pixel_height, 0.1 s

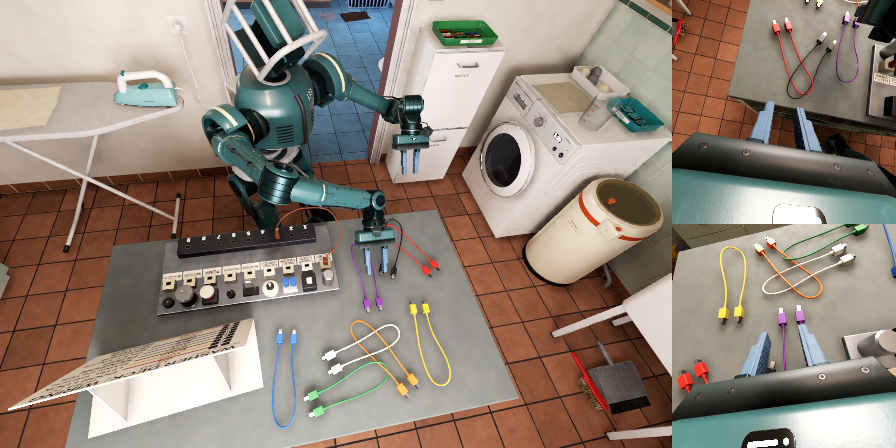R 176 869 439, 12 68 -72, -98 -5 -20, 40. L 299 778 768, 10 81 -57, -99 0 -17, 28. Base. Camera 968, 5 82 57, 100 -6 0

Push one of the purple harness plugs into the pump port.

R376277059489506494500 L409169190500500500500 B500500500
